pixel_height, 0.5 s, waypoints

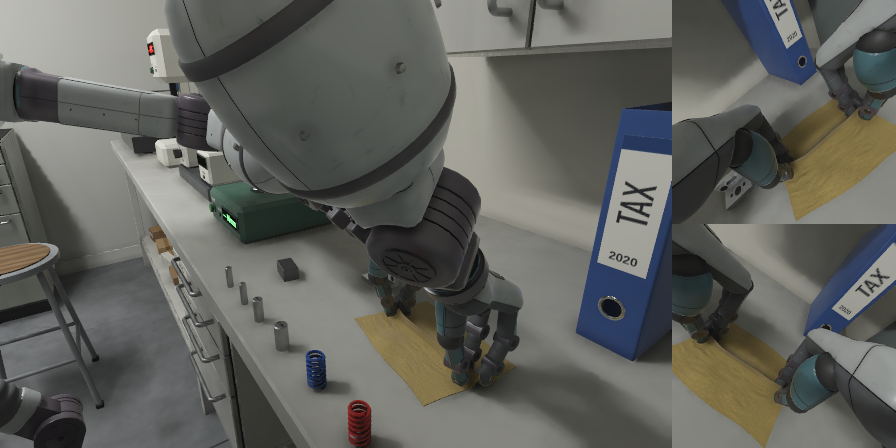R 157 351 418, -1 100 2, 85 0 53, 0, tips 21 43 154, 30 63 155, 6 64 155. L 92 351 566, 2 100 -2, -96 2 -27, 0, tips 21 -43 154, 30 -62 155, 6 -61 154. Camera 372, -1 35 94, 100 3 0

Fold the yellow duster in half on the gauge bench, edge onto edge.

R471340059500500500499t501512497i499492497m500497498 L399280061500500501500t501488497i499506498m500501499
